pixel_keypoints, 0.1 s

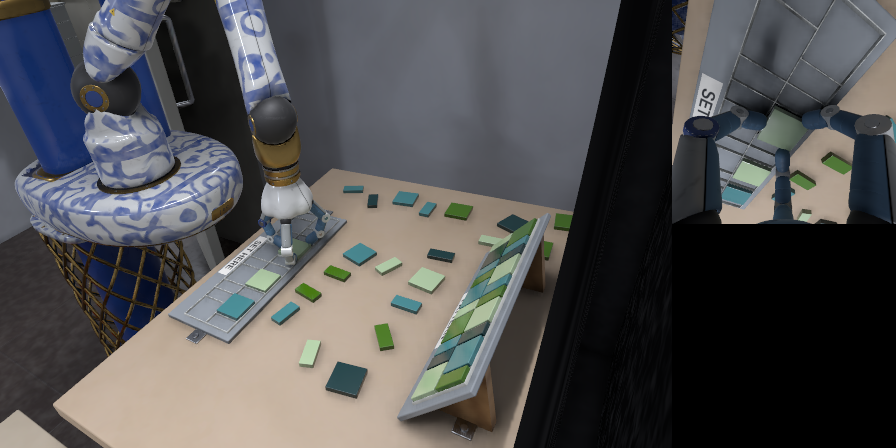R -75 47 867, 9 82 56, 85 23 -47, 45, tips 0 -30 136, 28 14 134, -28 14 134. Base. Camera 523, -12 -83 -55

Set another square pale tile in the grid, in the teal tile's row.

R449453500448532496470542504t500501499i490499496m508498497 B500500500
